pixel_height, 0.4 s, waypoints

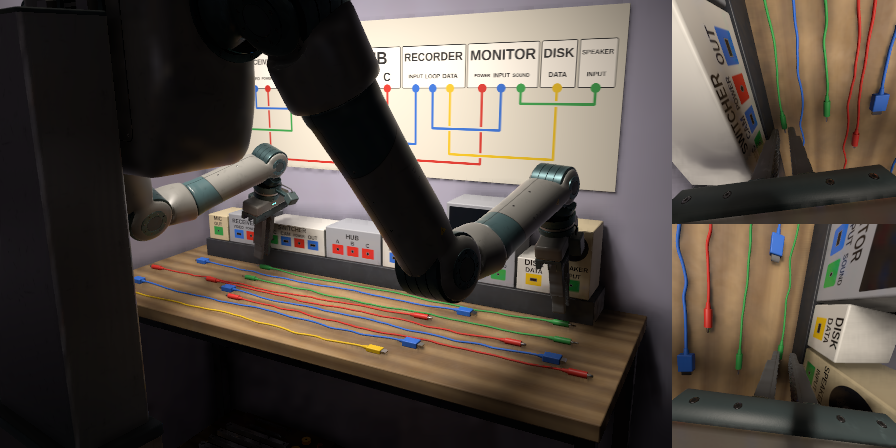R 427 465 1169, 18 96 23, 51 -29 81, 18. L -203 466 1579, -15 95 27, -54 15 -82, 16. Base. Camera 515, -1 24 97, 100 3 0

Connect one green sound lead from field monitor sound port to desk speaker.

R558318017500503500500 L265263016495501504500 B500500500
